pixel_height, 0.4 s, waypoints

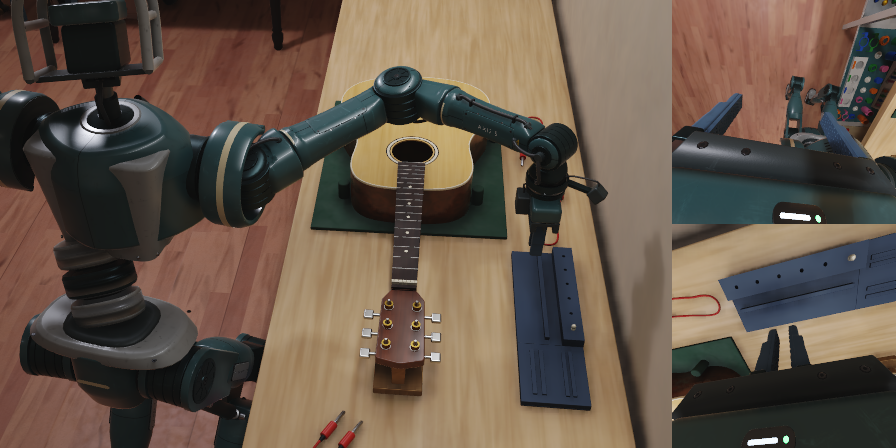R 327 1006 1124, 0 100 0, -11 0 -99, 15. L -590 775 1560, 0 100 0, 96 0 -28, 110. Base. Camera 1119, -2 65 76, 100 2 0

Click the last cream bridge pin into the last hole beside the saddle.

R571305075500500499500 L047019344 B500500500
